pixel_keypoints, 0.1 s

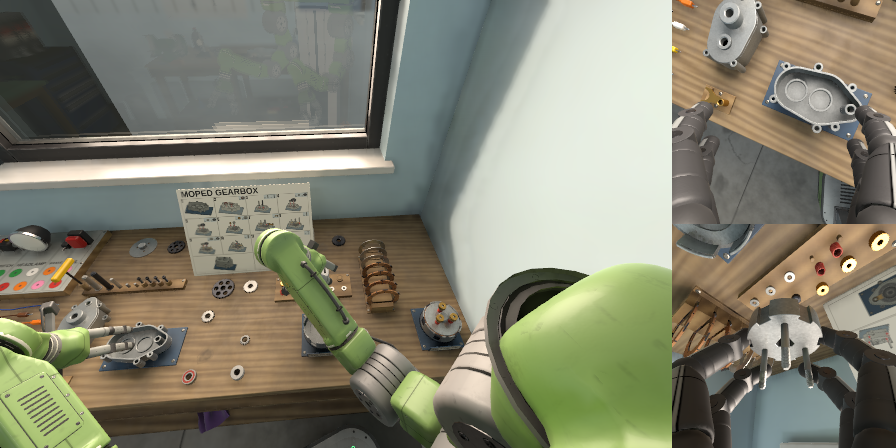R -45 124 733, 26 29 92, -84 -39 37, 55, tips 19 -35 147, 18 36 147, -18 22 144, -18 -21 144. L -554 282 573, -30 41 86, 89 -20 40, 126, tips 18 74 147, 18 -74 147, -18 -74 147, -18 74 147. Base. Camera 774, 0 -70 -72

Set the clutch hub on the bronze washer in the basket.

R455574452483592459466575456t499513498i501480496m500497499r500503499 L217688500 B500500500
